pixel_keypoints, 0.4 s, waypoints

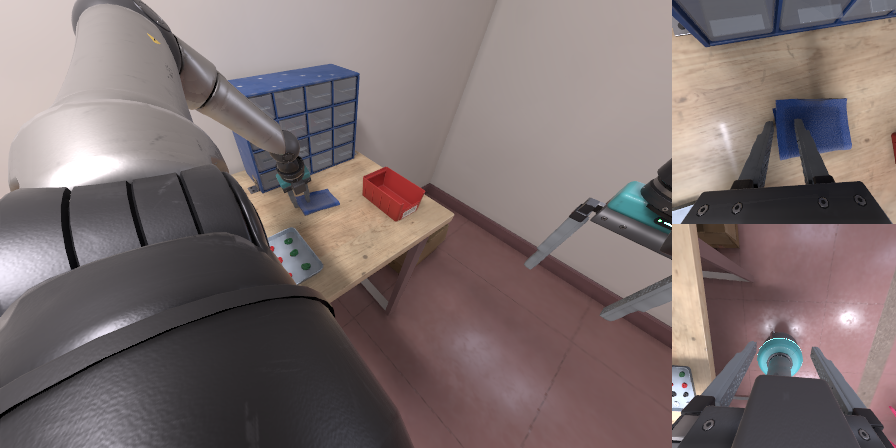R 316 80 301, 0 69 72, 58 59 -56, 80. L -108 -71 702, 3 44 90, 88 -44 18, 30. Camera 1262, 0 -69 -72

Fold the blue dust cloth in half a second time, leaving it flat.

R827494500 L457434517468467511462471519
